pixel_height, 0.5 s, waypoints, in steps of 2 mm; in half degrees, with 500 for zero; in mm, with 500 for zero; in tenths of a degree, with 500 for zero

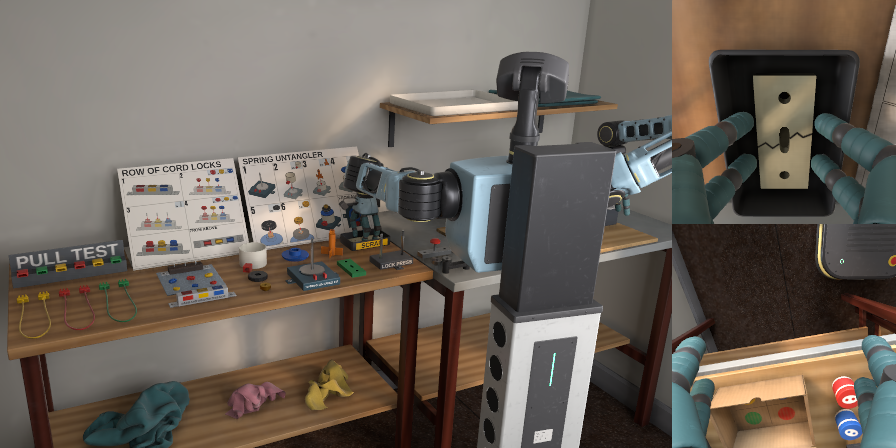R 759 571 1752, 0 100 0, -97 0 -26, 112, tips 19 -66 131, 19 66 131, -19 66 131, -19 -66 131. L 101 732 1957, 0 100 0, -42 0 91, 44, tips 18 30 130, 19 -30 131, -19 -30 131, -19 30 131. Base. Camera 1540, 0 33 94, 100 -1 0

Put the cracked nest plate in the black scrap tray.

R602210484500500500500 L364219431500503500502t500500500i500498500m500499500r500502500 B500500500
